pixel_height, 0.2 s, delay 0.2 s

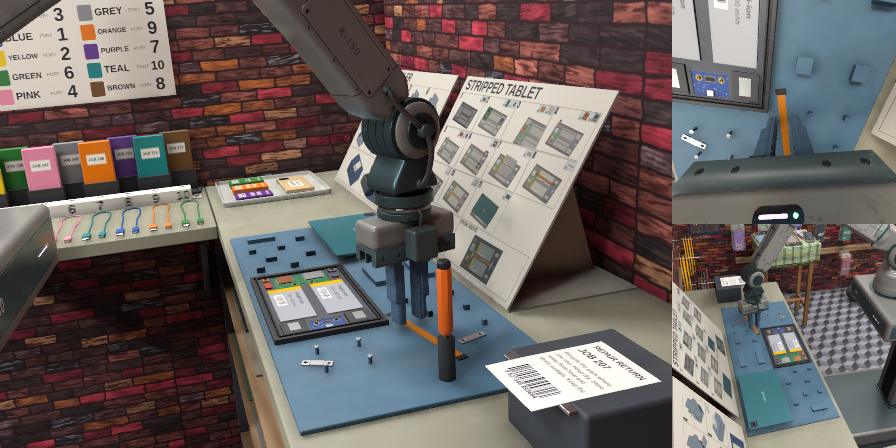R 64 333 752, 0 100 0, 89 0 46, 18. Base. Camera 359, -2 28 96, 100 8 0

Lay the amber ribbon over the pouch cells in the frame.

R408316018500500500500 B500500500
